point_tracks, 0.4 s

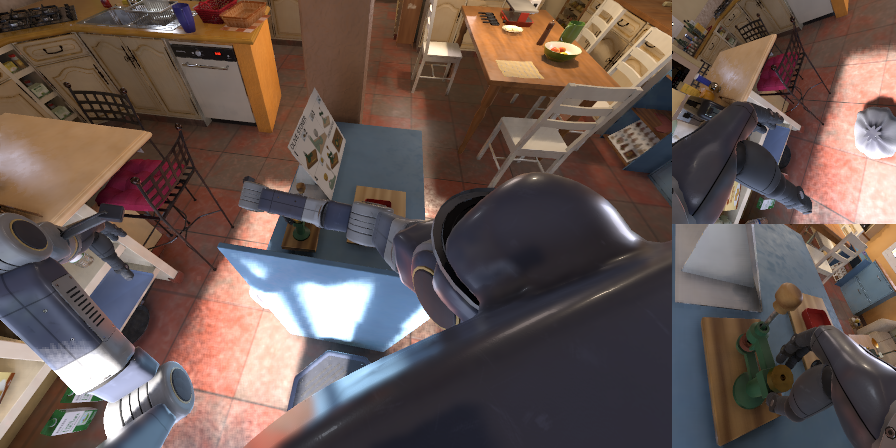R -132 -24 828, 0 56 83, 75 -55 37, 40, tips 15 19 124, 24 74 125, 6 75 125, -10 40 66, -21 39 59. L -452 62 506, 0 56 83, 58 67 -46, 96, tips 15 12 123, 21 -106 124, 4 -106 125, -13 -107 122, -28 -104 102. Base. Head -36 56. Camera 1663, 0 -56 -83
0: (291.6, 193.0, 0.728)
1: (289.7, 220.8, 0.817)
2: (303.7, 211.5, 0.839)
3: (0.015, 0.019, 0.124)
4: (0.024, 0.074, 0.125)
5: (0.006, 0.075, 0.125)
6: (-0.010, 0.040, 0.066)
7: (-0.021, 0.039, 0.059)
10: (69.5, 219.7, 0.407)
11: (126.4, 273.4, 0.480)
12: (117.1, 233.4, 0.533)
13: (0.015, 0.012, 0.123)
14: (0.021, -0.106, 0.124)
15: (0.004, -0.106, 0.125)
16: (-0.013, -0.107, 0.122)
17: (-0.028, -0.104, 0.102)
base: (0.000, 0.000, 0.000)
head: (-0.620, 0.971)

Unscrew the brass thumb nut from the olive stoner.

0: (291.7, 192.9, 0.728)
1: (290.9, 220.0, 0.818)
2: (302.7, 212.1, 0.837)
3: (0.015, 0.024, 0.124)
4: (0.024, 0.069, 0.125)
5: (0.006, 0.070, 0.125)
10: (69.8, 219.7, 0.407)
11: (126.6, 273.4, 0.480)
12: (117.2, 233.3, 0.533)
head: (-0.618, 0.970)
